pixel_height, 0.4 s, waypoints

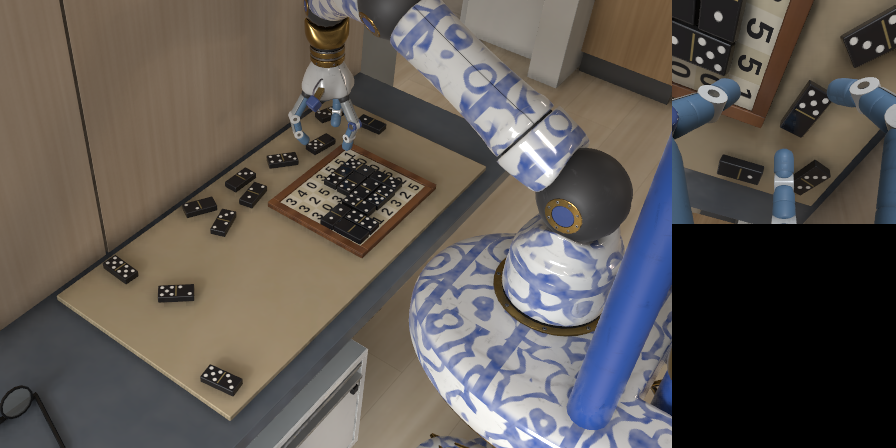R 33 942 1265, 6 100 -6, -70 8 71, 72, tips 0 -44 147, 38 22 147, -38 22 147. Base. Camera 995, 3 68 74, 100 -5 0

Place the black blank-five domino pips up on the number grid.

R327142029500500500501t500500500i500500500m499501500
